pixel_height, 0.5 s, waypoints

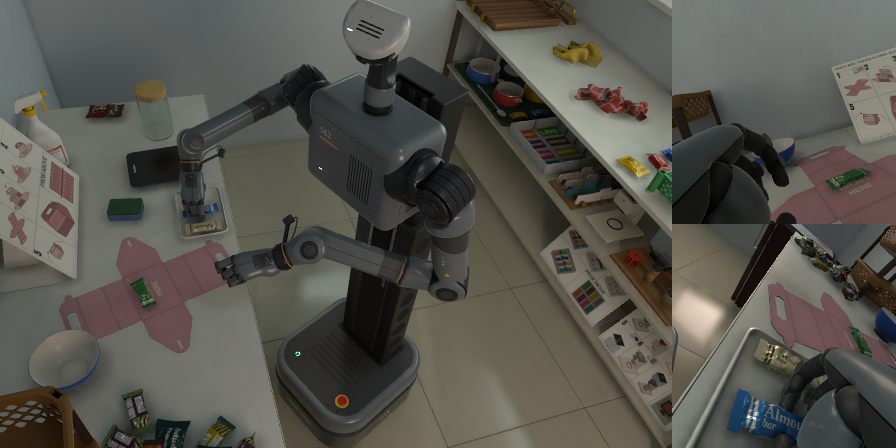R -330 1206 1149, 0 100 0, 8 0 -100, 8, tips 17 28 107, 25 61 109, 6 44 69, -13 41 61. L -184 1066 814, -55 82 15, 77 42 49, 13, tips 18 -26 107, 26 -67 109, 6 -44 75, -13 -41 67. Base. Camera 1209, 5 73 68, 100 -7 0

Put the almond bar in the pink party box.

R199206028500500500499t500501499i500499500m500500504r500500503 L230273144499499500501t500500500i500501500m500500500r500500500 B500500500
